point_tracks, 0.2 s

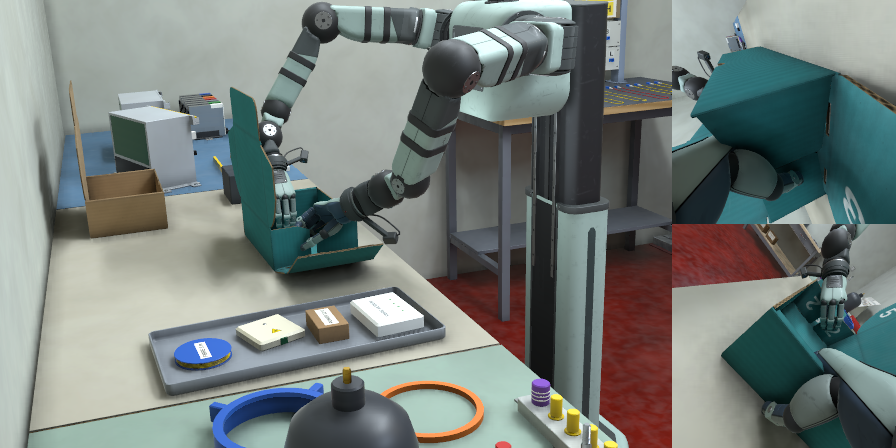R -106 -3 1804, 5 96 29, 28 26 -92, 18, tips 13 24 104, 17 55 105, 4 54 105, -10 55 102. L -62 38 1576, -72 69 -8, 38 29 -88, 1, tips 13 -31 104, 18 -45 105, 4 -44 107, -11 -44 103. Base. Camera 537, -5 -95 -29
0: (282.8, 168.4, 1.770)
1: (284.6, 219.5, 1.822)
2: (288.6, 224.0, 1.787)
3: (0.013, 0.024, 0.104)
4: (0.017, 0.055, 0.105)
5: (0.004, 0.054, 0.105)
6: (-0.010, 0.055, 0.102)
10: (347.4, 199.5, 1.585)
11: (304.5, 244.6, 1.567)
12: (300.8, 241.2, 1.585)
13: (0.013, -0.031, 0.104)
14: (0.018, -0.045, 0.105)
15: (0.004, -0.044, 0.107)
16: (-0.011, -0.044, 0.103)
base: (0.000, 0.000, 0.000)

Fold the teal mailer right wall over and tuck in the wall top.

0: (282.5, 171.3, 1.774)
1: (285.1, 222.1, 1.826)
2: (289.1, 226.8, 1.791)
5: (0.004, 0.055, 0.105)
10: (348.5, 202.6, 1.586)
11: (304.6, 246.6, 1.567)
12: (301.0, 243.2, 1.585)
13: (0.013, -0.032, 0.104)
14: (0.018, -0.046, 0.105)
15: (0.004, -0.045, 0.107)
16: (-0.011, -0.044, 0.102)
